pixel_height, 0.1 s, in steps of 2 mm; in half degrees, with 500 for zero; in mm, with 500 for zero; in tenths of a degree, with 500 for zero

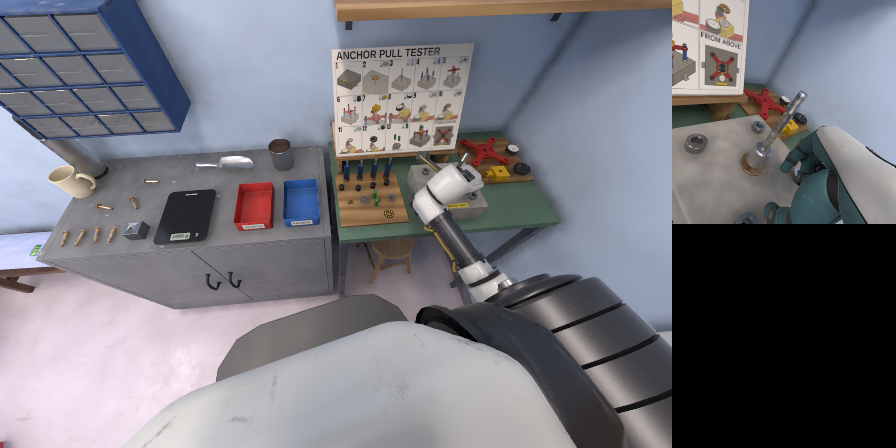R 359 568 470, 14 96 25, 79 -26 55, 22, tips 15 21 124, 15 73 125, 6 44 75, -10 40 66, -21 39 60. Base. Camera 1505, 0 86 52, 100 0 0

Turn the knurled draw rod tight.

R453184467516509523500t500500500i500500500m500500500r500499500l500500500 B500500500
